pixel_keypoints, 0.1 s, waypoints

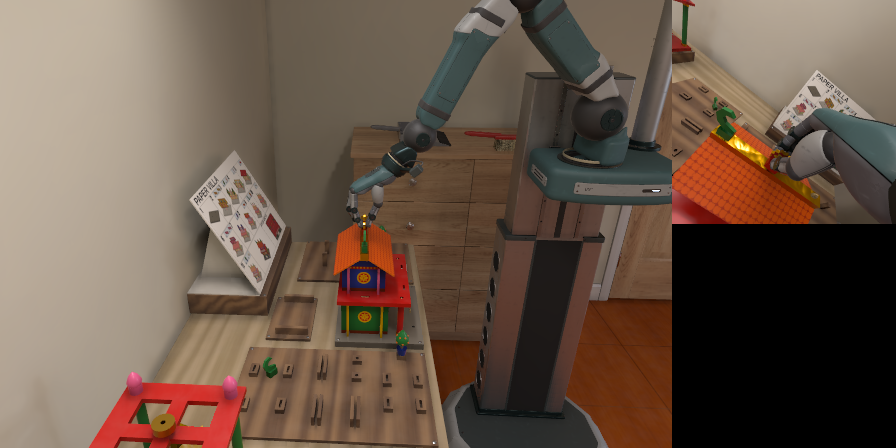R 68 -6 1165, -4 95 32, -100 -6 6, 1, tips 16 39 124, 21 55 125, 5 55 125. Base. Camera 745, -1 -91 -42

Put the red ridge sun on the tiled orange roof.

R530422500535495500520494500t500493500i499508500m500508500 B500500500
